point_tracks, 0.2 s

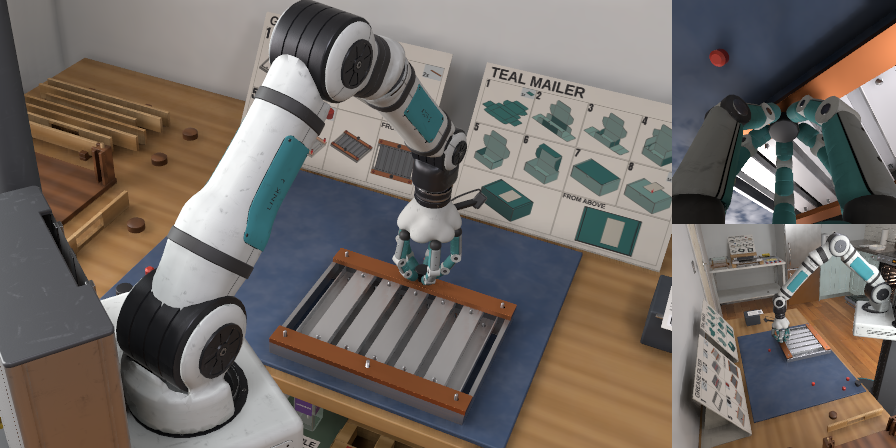R 151 79 1533, -3 81 59, -45 52 -73, 24, tips 0 -19 146, 18 -6 146, 12 16 146, -12 17 146, -19 -6 146. Base. Camera 1833, 4 -80 -59
0: (429.5, 212.2, 1.462)
1: (427.5, 261.8, 1.549)
2: (417.9, 275.9, 1.517)
3: (0.000, -0.019, 0.146)
4: (0.018, -0.006, 0.146)
5: (0.012, 0.016, 0.146)
6: (-0.012, 0.017, 0.146)
7: (-0.019, -0.006, 0.146)
base: (0.000, 0.000, 0.000)

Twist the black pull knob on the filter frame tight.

0: (429.9, 211.3, 1.461)
1: (426.1, 263.4, 1.542)
2: (420.0, 272.8, 1.521)
3: (0.000, -0.013, 0.143)
4: (0.010, -0.003, 0.142)
5: (0.006, 0.009, 0.142)
6: (-0.007, 0.010, 0.142)
7: (-0.012, -0.005, 0.142)
